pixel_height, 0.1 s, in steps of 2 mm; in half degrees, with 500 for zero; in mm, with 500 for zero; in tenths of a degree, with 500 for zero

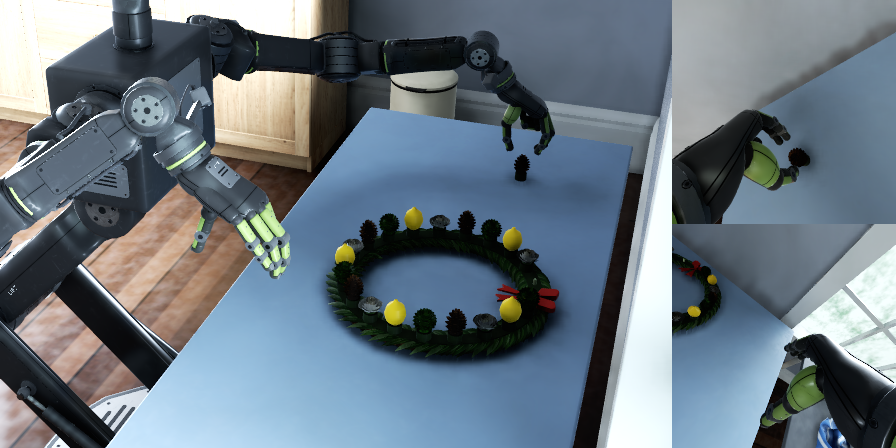R -114 699 1138, 0 100 0, 95 0 -31, 96, tips 15 -12 123, 21 106 124, 4 106 125, -13 107 122, -28 104 102. L 404 918 1930, 0 100 -2, -99 0 11, 41, tips 15 -18 124, 23 -74 126, 7 -75 125, -10 -40 66, -22 -39 59. Base. Camera 1775, 1 50 87, 100 -2 0

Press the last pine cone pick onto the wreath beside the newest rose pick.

L522156416500500500491t500496500i500505500m500505500r499500500l500500499 B500500500
